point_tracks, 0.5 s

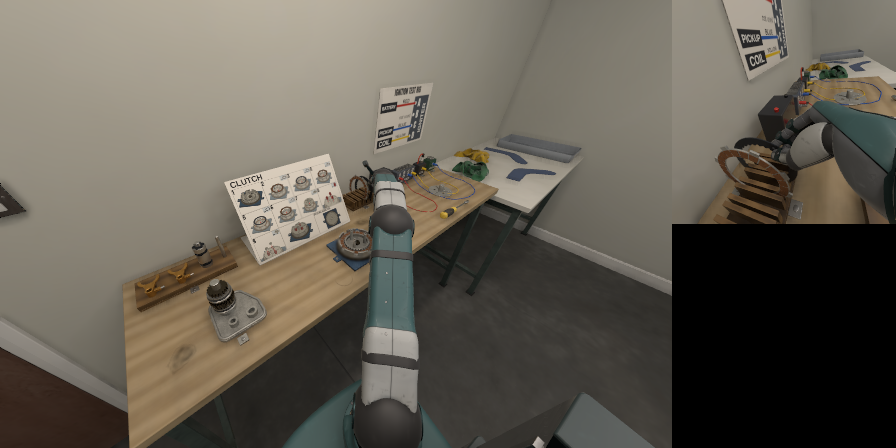R 159 -191 1046, -46 13 88, 80 -38 47, 0, tips 15 40 124, 24 52 125, 6 52 125. Base. Head -32 37. Camera 592, 0 -80 -60
0: (386.0, 173.7, 0.941)
1: (367.6, 182.7, 1.042)
2: (370.7, 181.5, 1.051)
3: (0.015, 0.040, 0.124)
4: (0.024, 0.052, 0.125)
5: (0.006, 0.052, 0.125)
base: (0.000, 0.000, 0.000)
head: (-0.557, 0.647)

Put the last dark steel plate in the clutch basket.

0: (394.9, 166.1, 0.885)
1: (374.3, 174.4, 0.987)
2: (377.7, 173.6, 0.996)
3: (0.020, 0.073, 0.107)
4: (0.019, 0.035, 0.117)
5: (0.005, 0.037, 0.116)
